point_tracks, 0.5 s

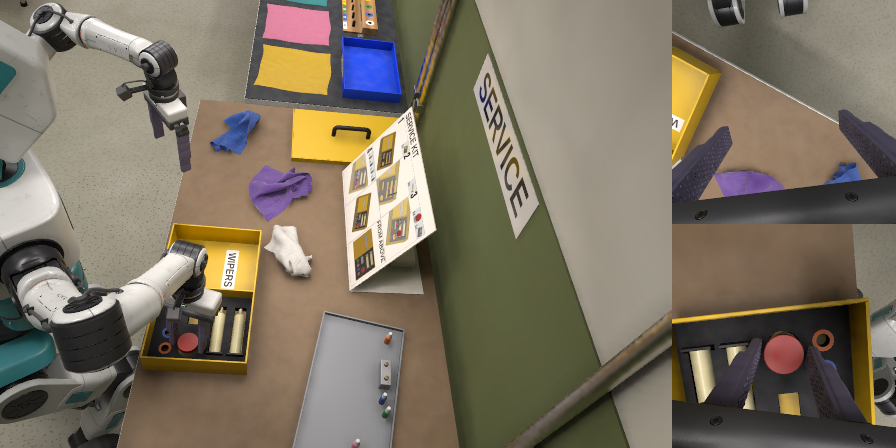R -322 257 1157, -17 74 65, -96 -27 6, 54. L -407 -185 1317, -13 63 77, -61 -66 44, 128. Base. Camera 1131, 13 -63 -77
0: (186.7, 305.3, 1.080)
1: (203.2, 345.6, 1.155)
2: (171.3, 335.9, 1.160)
10: (165.4, 110.0, 1.225)
11: (157.1, 130.8, 1.349)
12: (185.6, 166.6, 1.284)
base: (0.000, 0.000, 0.000)

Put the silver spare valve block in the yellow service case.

0: (198.6, 296.9, 1.037)
1: (213.7, 339.1, 1.112)
2: (182.8, 329.7, 1.116)
10: (165.3, 110.0, 1.225)
11: (157.1, 130.8, 1.349)
12: (185.5, 166.6, 1.284)
